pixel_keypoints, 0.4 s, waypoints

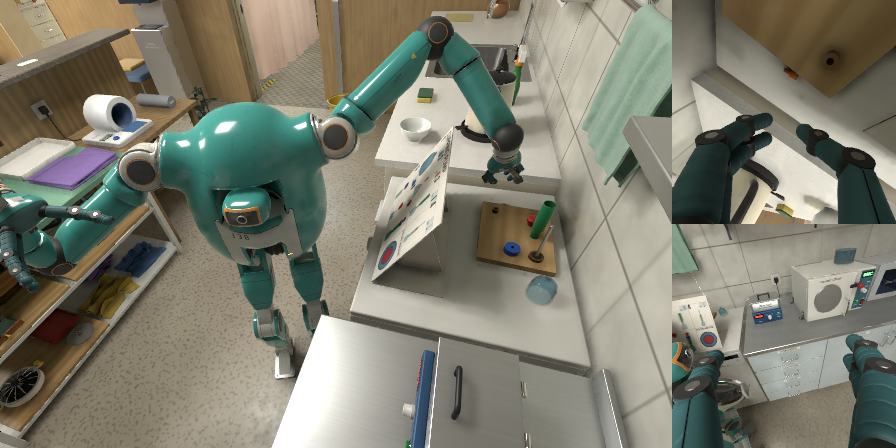R -462 42 585, 86 51 -8, -46 68 -57, 126, tips 0 -75 146, 12 74 147, -12 74 147. L 512 -144 1048, 37 30 88, -89 39 24, 25, tips 0 22 146, 12 -20 147, -12 -20 147. Base. Camera 777, -7 -71 -70

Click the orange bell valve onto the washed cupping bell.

R179482501 L673405502658442499671425512t500502500i500497500m500498500 B500500500
